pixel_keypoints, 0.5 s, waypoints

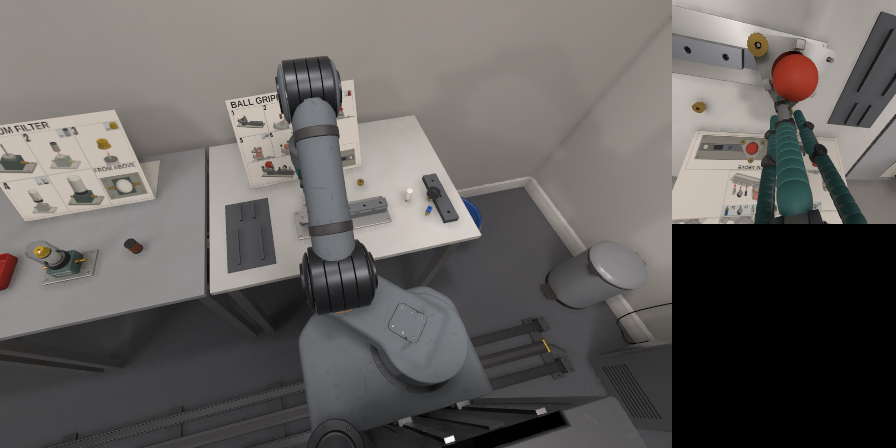R -74 -111 925, 0 52 86, -40 78 -47, 30. Camera 844, 0 -52 -85

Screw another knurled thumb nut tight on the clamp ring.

R473404492474435494476453492
